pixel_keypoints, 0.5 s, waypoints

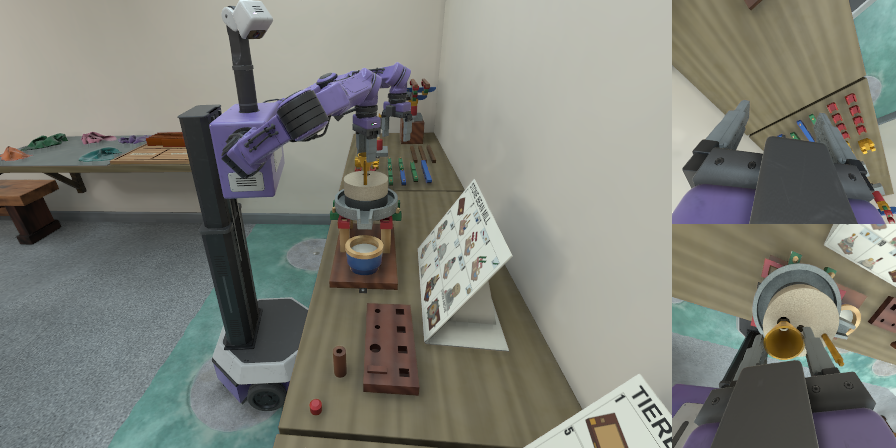R 96 -218 1119, 4 88 47, 40 42 -81, 53. L 228 -337 1344, 4 88 47, -66 -33 67, 94. Base. Camera 1434, -4 -88 -47

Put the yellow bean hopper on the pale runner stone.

R529349509525401505534409513 L560318500
